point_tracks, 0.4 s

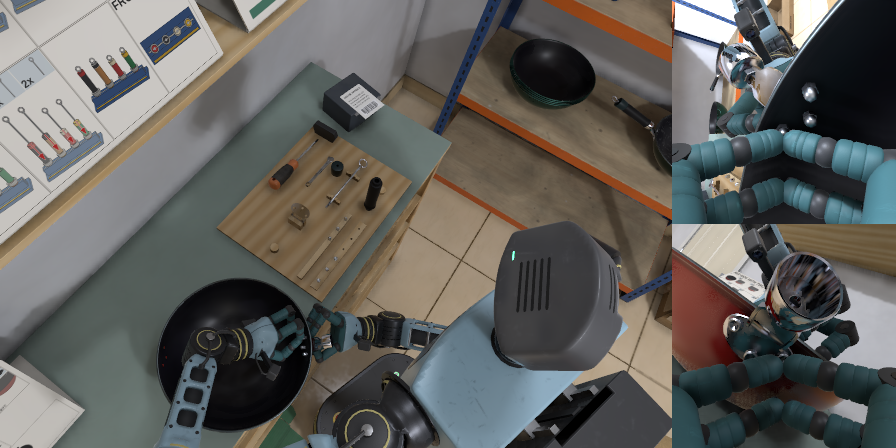R -73 233 1030, -90 -5 -43, 13 -98 -16, 0, tips 19 -8 108, 19 7 108, -19 6 110, -19 -7 113. L -74 227 1025, 76 -3 65, -39 78 49, 0, tips 19 6 109, 19 -7 109, -19 -5 109, -19 6 108. Base. Camera 1090, 9 -46 -88
0: (350.5, 329.8, 1.082)
1: (300.0, 336.9, 1.032)
2: (301.1, 328.0, 1.029)
3: (0.019, -0.008, 0.108)
4: (0.019, 0.007, 0.108)
5: (-0.019, 0.006, 0.110)
6: (-0.019, -0.007, 0.113)
10: (250.9, 340.4, 0.947)
11: (298.4, 332.9, 1.030)
12: (301.8, 326.6, 1.020)
13: (0.019, 0.006, 0.109)
14: (0.019, -0.007, 0.109)
15: (-0.019, -0.005, 0.109)
16: (-0.019, 0.006, 0.108)
base: (0.000, 0.000, 0.000)

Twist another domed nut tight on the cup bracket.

0: (350.3, 329.8, 1.081)
1: (299.7, 336.8, 1.031)
2: (300.8, 327.9, 1.028)
3: (0.019, -0.006, 0.107)
4: (0.019, 0.002, 0.105)
5: (-0.019, 0.004, 0.109)
6: (-0.019, -0.005, 0.112)
10: (248.6, 343.3, 0.959)
11: (302.4, 326.5, 1.018)
12: (306.2, 330.0, 1.000)
13: (0.019, 0.000, 0.105)
14: (0.019, 0.002, 0.102)
15: (-0.019, 0.002, 0.103)
16: (-0.019, -0.001, 0.103)
